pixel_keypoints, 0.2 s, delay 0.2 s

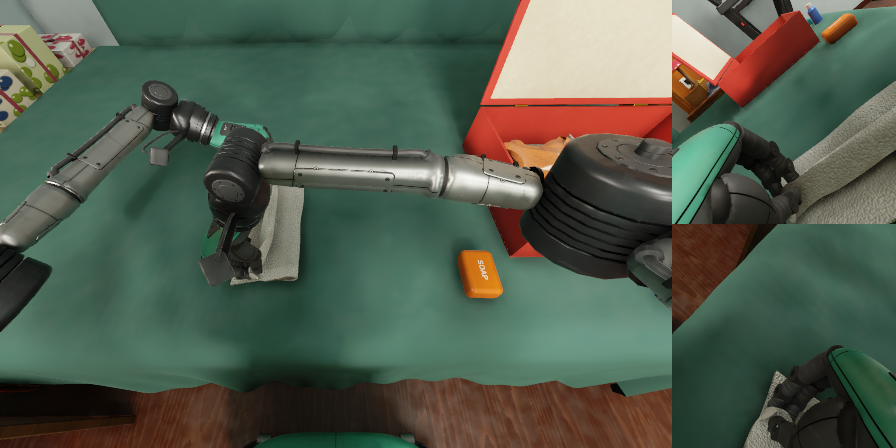R -137 75 440, 31 53 79, -95 18 26, 0, tips 17 44 122, 24 60 126, 6 57 124, -10 41 59, -22 40 53. L -135 -100 556, 32 52 79, -95 17 27, 0, tips 20 -46 121, 24 -62 126, 6 -54 124, -10 -42 58, -22 -40 54. Base. Head 0 27. Camera 437, 0 -56 -83

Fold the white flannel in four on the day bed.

R370509493427562495404567503t497483502i500505500m501508501r500499505l500500505 L403360493424431502442426495t495519503i499496499m500486502r500501506l501501504 B500500500
